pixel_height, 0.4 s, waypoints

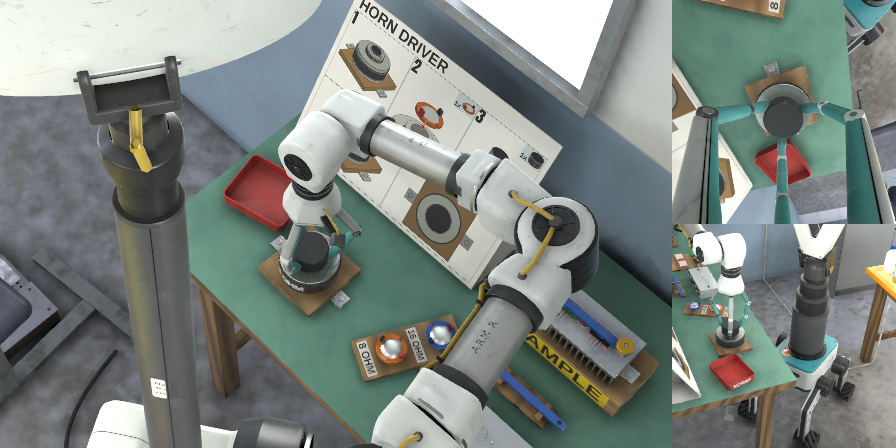R 13 1559 845, 0 100 0, -100 0 5, 51, tips 0 -32 198, 24 19 199, -31 13 199. Camera 1630, 3 87 50, 100 -3 0

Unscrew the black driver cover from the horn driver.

R309250072500387499485t500530491i467473486m541484485
